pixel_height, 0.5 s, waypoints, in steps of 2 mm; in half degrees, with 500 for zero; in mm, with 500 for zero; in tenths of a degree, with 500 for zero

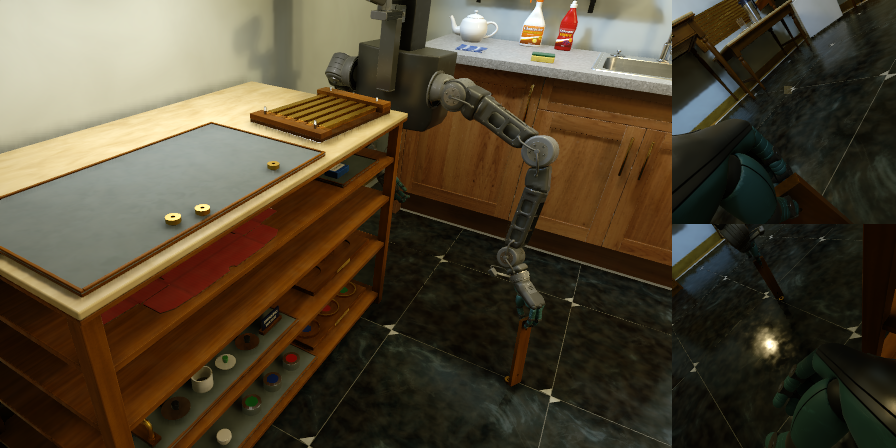R 334 880 1812, 71 58 39, 10 46 -88, 26, tips 15 27 124, 24 67 125, 6 67 125, -10 40 66. L 675 1034 1197, 8 99 -13, -47 15 87, 5, tips 15 -35 124, 23 -56 125, 6 -56 126, -10 -43 56. Base. Camera 1295, 2 50 87, 100 -5 0

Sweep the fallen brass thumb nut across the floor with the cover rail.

R404192207500500500501i500501500m500500501r500500500 L518316131500500500495t507456473i495523488m499523487r500501501 B501500500
